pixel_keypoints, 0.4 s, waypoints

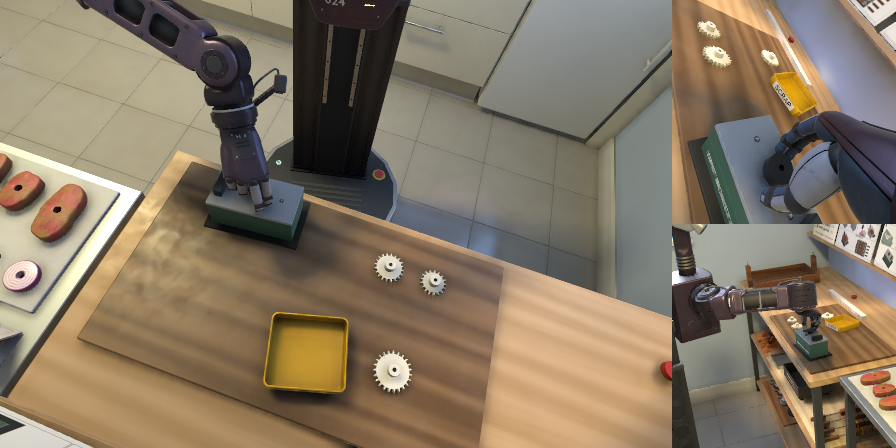R -128 -57 664, -10 47 88, 31 85 -42, 38, tips 12 15 104, 20 64 106, 6 65 105, -8 34 50, -19 34 44. Base. Camera 665, 9 -47 -88

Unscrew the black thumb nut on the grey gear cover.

R415377499433429502410467497t500499500i500501500m500501500r500500505l500500504 B500500500
